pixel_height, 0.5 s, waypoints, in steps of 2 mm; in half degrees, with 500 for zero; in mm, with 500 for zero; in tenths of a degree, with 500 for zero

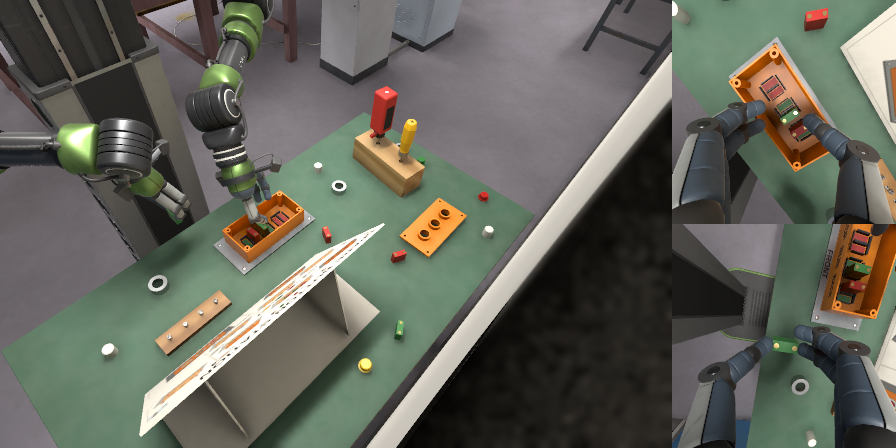R -304 640 519, 23 95 18, 89 -13 -44, 24, tips 0 -20 145, 12 19 146, -12 22 147. L -122 659 544, 27 95 13, 12 10 -99, 41, tips 0 30 145, 12 -28 146, -12 -28 146. Base. Camera 1604, 5 79 61, 100 -6 0

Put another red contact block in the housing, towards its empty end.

R176207482500500501486t500502499i500500500m500496499 L266207471500500501501t500500500i500500500m500500500 B588572493
